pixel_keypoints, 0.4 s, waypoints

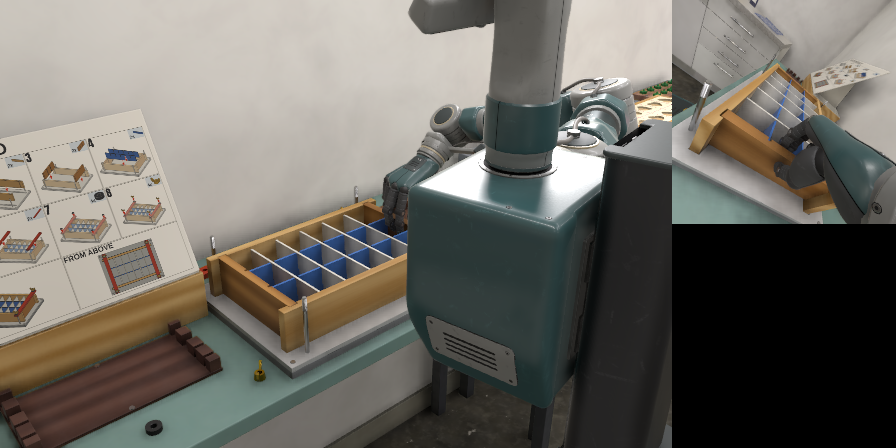R 136 1 1368, -15 94 31, -76 9 -64, 13, tips 14 35 124, 23 63 127, 5 63 127, -10 40 66, -22 39 60. Base. Camera 660, -3 -90 -43

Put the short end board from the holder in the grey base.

R577414501574499503558501498t501493500i500507499m500505499r500500501l500500501 B500500500
